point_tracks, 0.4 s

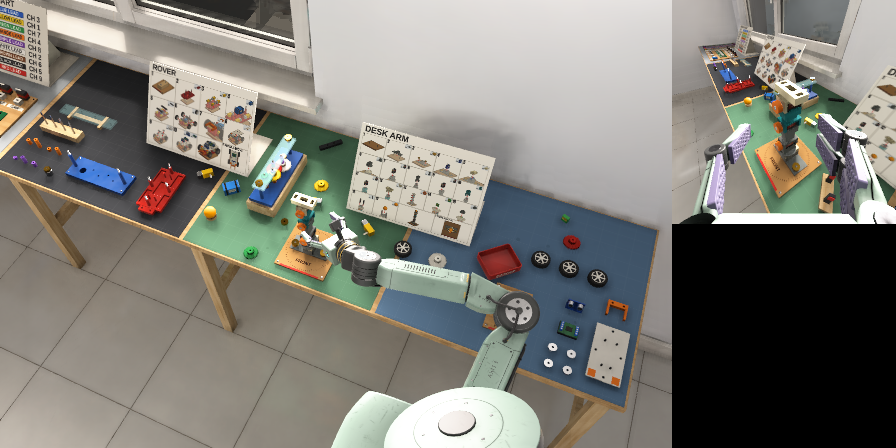R -42 12 1694, -47 -39 80, 85 -45 28, 82. Base. Camera 1669, -3 -57 -82
0: (340.5, 245.8, 1.599)
1: (303.5, 236.1, 1.680)
2: (335.4, 219.1, 1.709)
base: (0.000, 0.000, 0.000)

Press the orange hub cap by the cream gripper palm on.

0: (351.9, 218.6, 1.612)
1: (310.8, 225.1, 1.682)
2: (334.8, 201.5, 1.725)
